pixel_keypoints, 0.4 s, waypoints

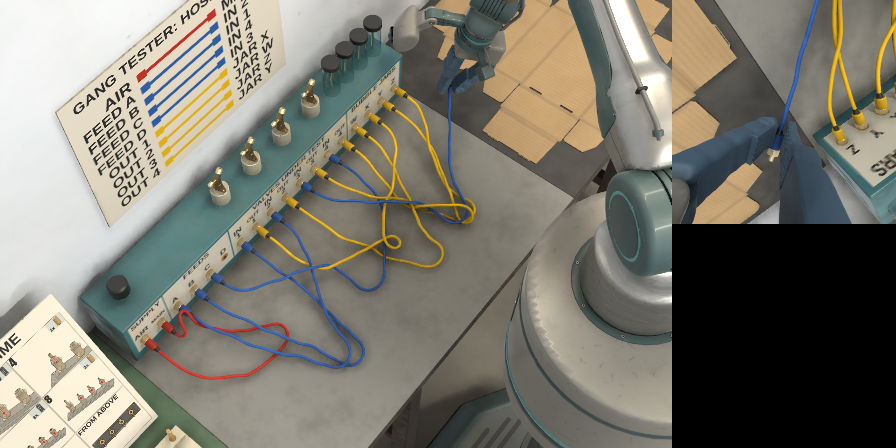R 208 -264 1814, -25 48 84, -97 -12 -22, 10. Camera 1502, -3 -50 -87

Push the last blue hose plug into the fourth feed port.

R606259467592323467582323468
